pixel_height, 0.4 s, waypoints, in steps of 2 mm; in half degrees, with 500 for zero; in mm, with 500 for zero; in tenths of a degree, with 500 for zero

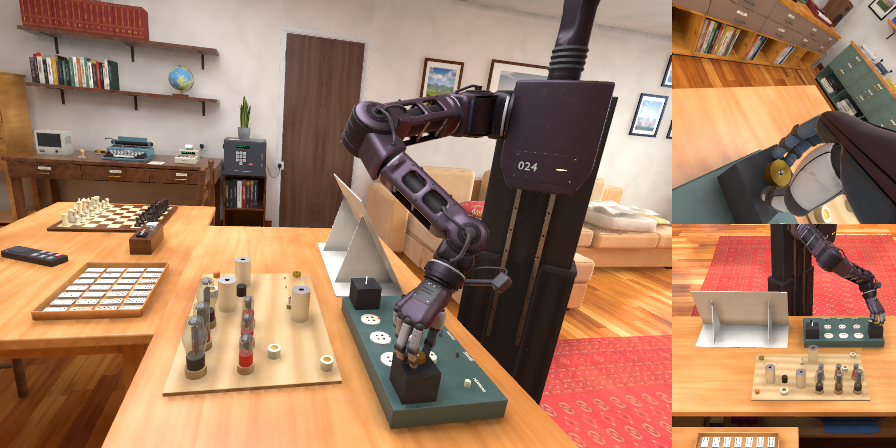R 160 348 493, 0 100 0, -76 0 -64, 28, tips 12 19 105, 20 59 106, 5 60 106, -9 34 52, -18 33 48. Base. Camera 1259, 2 28 96, 100 -8 0

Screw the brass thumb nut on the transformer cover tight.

R417354456500409500500t500501500i500499500m500500500r500500502l500500502 B500500500
